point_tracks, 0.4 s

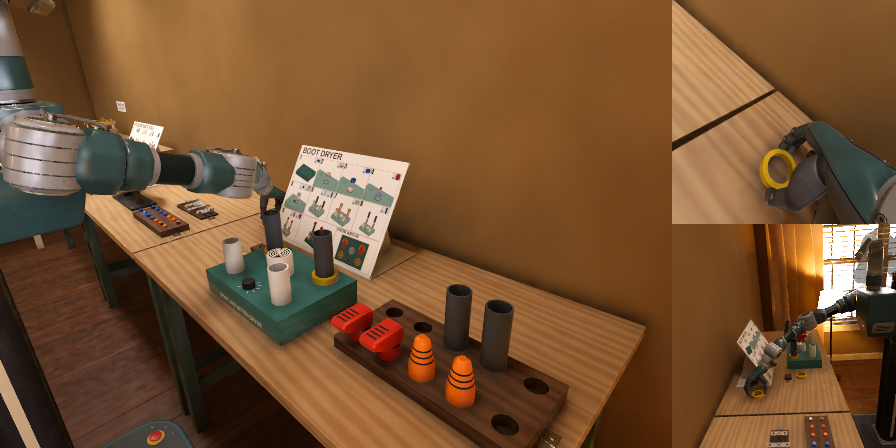R -216 -23 1354, -7 89 44, 54 -34 77, 55, tips 15 9 125, 24 79 125, 6 80 125, -10 40 66, -21 39 59. Base. Camera 498, -5 -93 -37
0: (271.4, 183.3, 1.300)
1: (264.1, 220.0, 1.325)
2: (278.8, 212.8, 1.383)
3: (0.015, 0.009, 0.125)
4: (0.024, 0.079, 0.125)
5: (0.006, 0.080, 0.125)
6: (-0.010, 0.040, 0.066)
7: (-0.021, 0.039, 0.059)
base: (0.000, 0.000, 0.000)

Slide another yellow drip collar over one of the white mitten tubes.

0: (268.2, 162.7, 1.264)
1: (262.7, 200.1, 1.294)
2: (274.0, 195.0, 1.339)
3: (0.016, 0.030, 0.122)
4: (0.023, 0.072, 0.125)
5: (0.006, 0.071, 0.123)
6: (-0.010, 0.040, 0.061)
7: (-0.020, 0.039, 0.056)
